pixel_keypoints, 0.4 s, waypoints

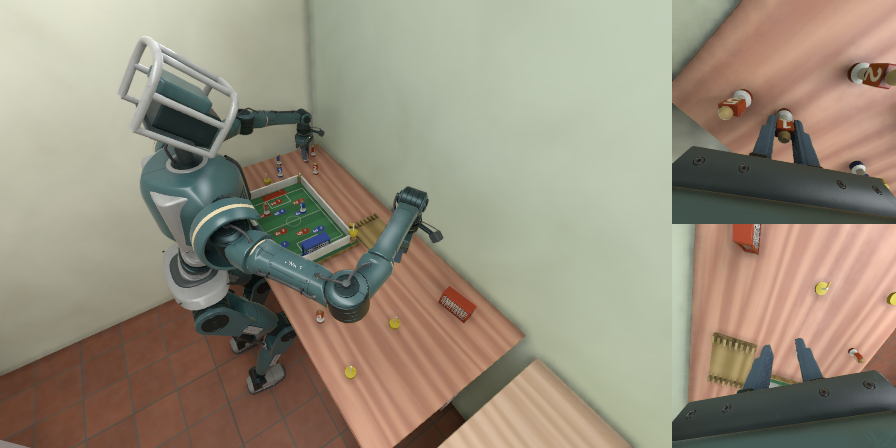R 188 87 917, -1 69 72, -41 65 -63, 32. L -154 -348 1575, -1 69 72, -32 68 -66, 22. Base. Camera 925, 1 -70 -72

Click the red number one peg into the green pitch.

R569501500564531503558554497 L467362493468395498469392489 B500499500
